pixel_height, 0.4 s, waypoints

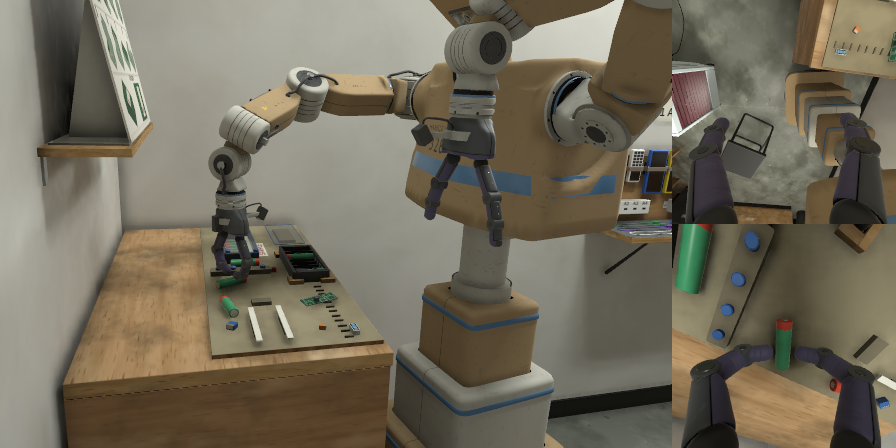R -197 385 1036, 1 100 0, 68 0 -74, 22, tips 0 -20 130, 0 19 131. L 184 180 739, 0 100 0, -42 0 91, 126, tips 0 75 146, 0 -74 147. Base. Camera 413, 1 25 97, 100 -4 0

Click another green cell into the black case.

R231281016500501501495t500505500i500495500 L459222232500500500500
